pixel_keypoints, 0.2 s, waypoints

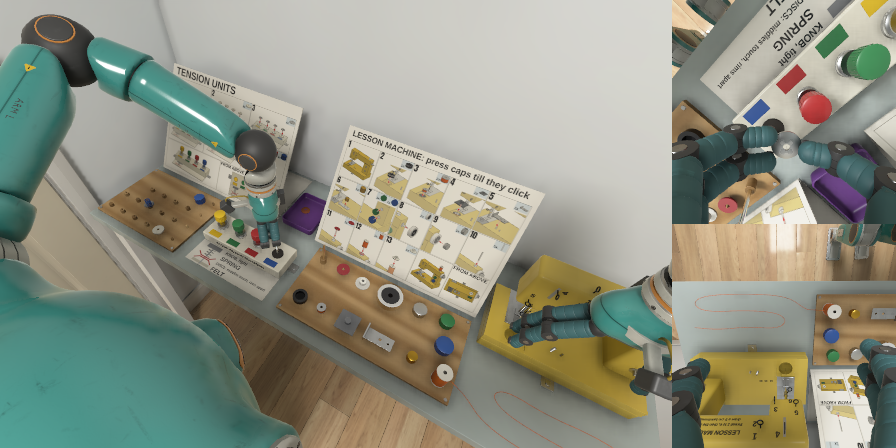R 315 175 417, -6 65 75, -90 -37 25, 126, tips 0 -75 146, 12 74 147, -12 74 147. L -152 27 729, -6 65 75, -26 -74 62, 16, tips 0 20 130, 12 -13 131, -12 -13 131. Base. Camera 656, 6 -65 -75

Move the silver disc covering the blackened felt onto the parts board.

R812638500 L409444514416496506417507519t500497499i500503499m500502498
